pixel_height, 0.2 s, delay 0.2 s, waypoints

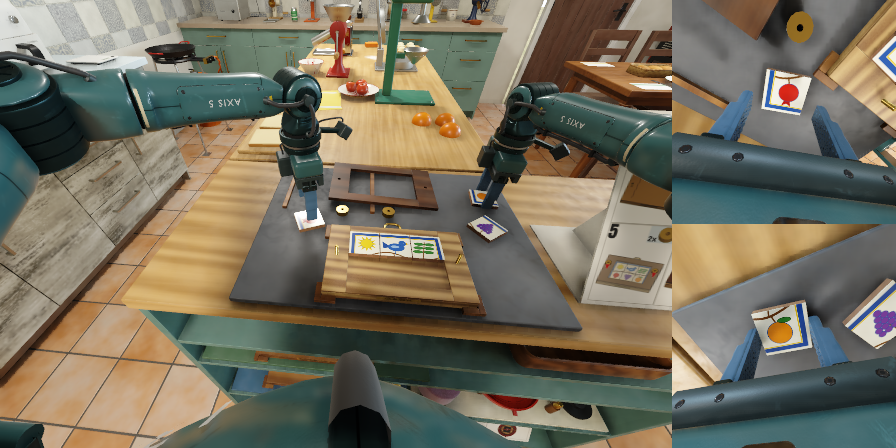R 348 376 495, -1 100 1, -22 0 -98, 55. L -58 339 424, 1 100 0, 29 0 -96, 69. Base. Camera 404, 0 69 73, 100 0 0

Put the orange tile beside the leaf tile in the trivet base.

R490182068500500500490 L306202061500500500500 B500500500
